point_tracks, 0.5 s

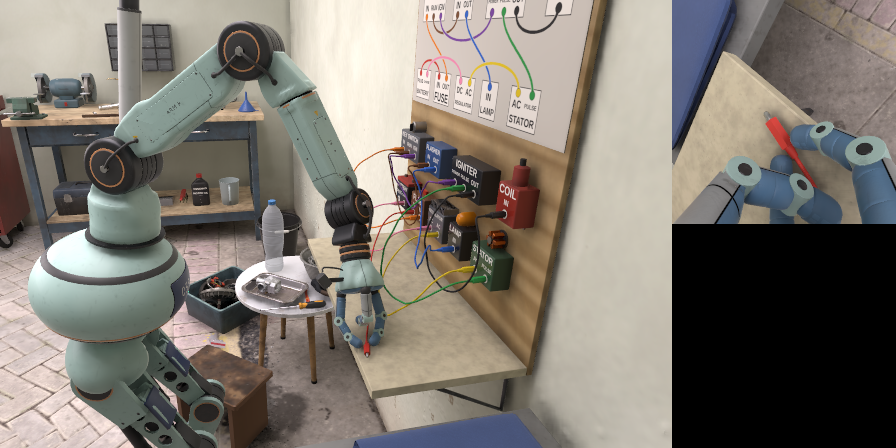R 57 217 892, 13 97 -19, -21 22 95, 24, tips 0 28 102, 15 6 145, -14 6 145. Base. Camera 547, 1 -93 -37
0: (357.0, 275.0, 0.915)
1: (368.8, 339.0, 0.871)
2: (362.6, 338.7, 0.913)
3: (0.000, 0.028, 0.102)
4: (0.015, 0.006, 0.145)
5: (-0.014, 0.006, 0.145)
base: (0.000, 0.000, 0.000)

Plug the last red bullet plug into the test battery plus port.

0: (356.8, 276.6, 0.915)
1: (367.0, 340.6, 0.883)
2: (364.1, 340.4, 0.902)
4: (0.001, 0.003, 0.141)
5: (0.000, 0.003, 0.141)
